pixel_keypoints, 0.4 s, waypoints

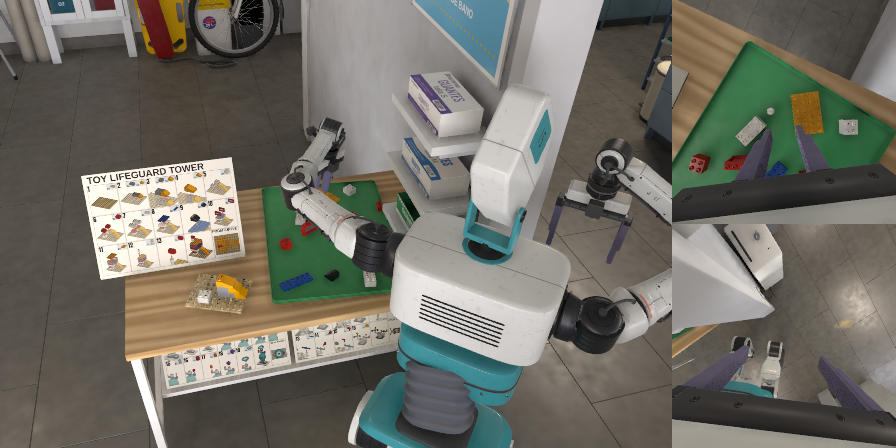R 580 56 1432, -2 77 64, 89 30 -34, 128. L -55 -104 1965, -16 67 72, 66 -47 59, 43. Base. Camera 1246, 2 -77 -64

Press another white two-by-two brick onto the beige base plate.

R756475500 L488410500489445500476457500 B504500493
